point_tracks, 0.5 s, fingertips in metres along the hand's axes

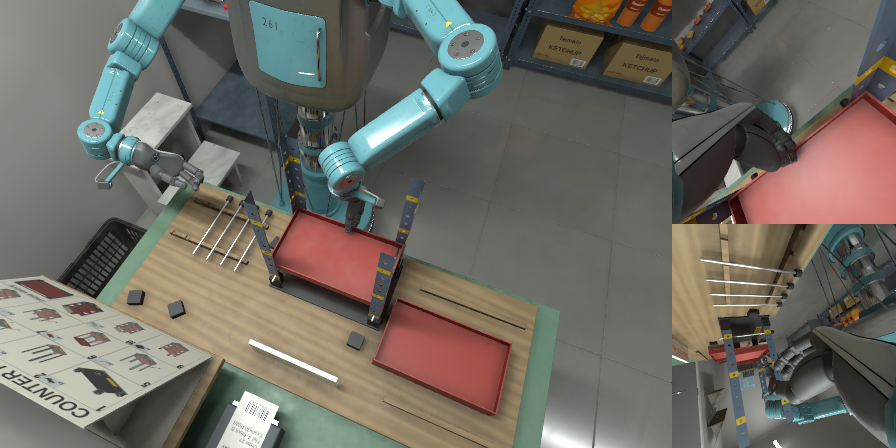R -322 -88 887, 73 50 -47, 60 -14 79, 16, tips 15 31 124, 24 62 125, 7 62 125. L 32 4 931, -14 81 58, -34 51 -79, 0, tips 16 -39 124, 23 -53 125, 7 -55 125. Base. Camera 1785, -1 -51 -86
0: (159.1, 159.2, 0.943)
1: (180.4, 183.3, 0.873)
2: (195.1, 182.3, 0.902)
3 thumb: (0.015, 0.031, 0.124)
4 index: (0.024, 0.062, 0.125)
5 middle: (0.007, 0.062, 0.125)
10: (358.1, 179.2, 0.862)
11: (347.6, 226.8, 0.923)
12: (350.4, 222.4, 0.939)
13 thumb: (0.016, -0.039, 0.124)
14 index: (0.023, -0.053, 0.125)
15 middle: (0.007, -0.055, 0.125)
base: (0.000, 0.000, 0.000)

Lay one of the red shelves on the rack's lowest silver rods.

0: (159.2, 159.0, 0.943)
1: (180.4, 183.0, 0.873)
2: (195.2, 182.1, 0.902)
3 thumb: (0.016, 0.031, 0.124)
4 index: (0.024, 0.061, 0.125)
10: (357.8, 190.2, 0.899)
11: (347.5, 235.6, 0.959)
12: (350.1, 231.2, 0.975)
13 thumb: (0.019, -0.064, 0.113)
14 index: (0.021, -0.043, 0.121)
15 middle: (0.006, -0.045, 0.120)
